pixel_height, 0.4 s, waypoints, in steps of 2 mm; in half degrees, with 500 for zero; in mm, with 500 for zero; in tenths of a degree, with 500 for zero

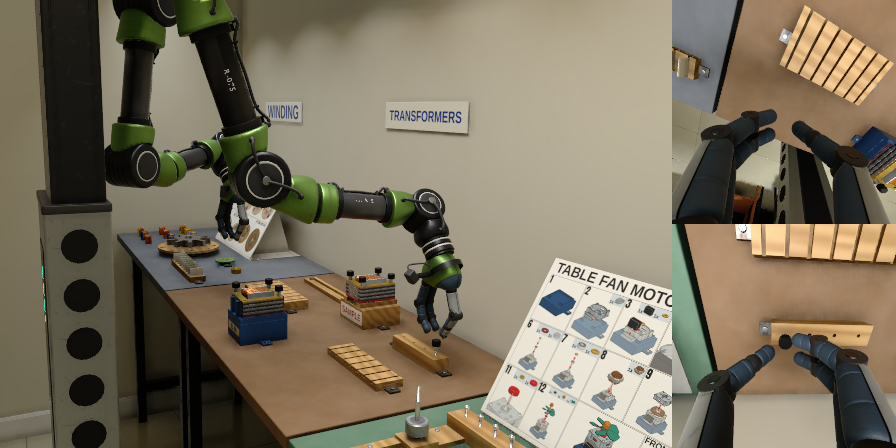R 211 429 1264, -3 100 4, -55 -4 83, 19, tips 0 -19 145, 12 17 147, -12 18 146. L -275 339 1752, -4 100 -3, 73 1 -69, 17, tips 0 17 146, 12 -16 147, -12 -16 147. Base. Camera 1340, 0 17 98, 100 -2 0

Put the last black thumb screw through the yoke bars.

R436335446500500500501t500500500i500501500m500499500 L232233500500500500501t500500500i500500500m500500500 B500500500
